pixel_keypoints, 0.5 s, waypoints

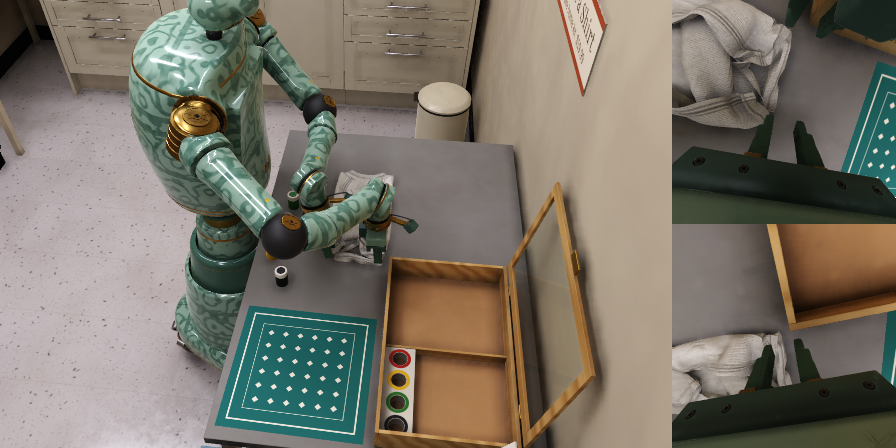R 109 74 1593, 7 66 75, -12 75 -65, 29. L -17 63 1608, 23 78 58, -14 62 -77, 29. Base. Camera 1261, -1 -69 -72

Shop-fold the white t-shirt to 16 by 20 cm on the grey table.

R541477493543513494541535494 L482463490492527493495509492 B500500500
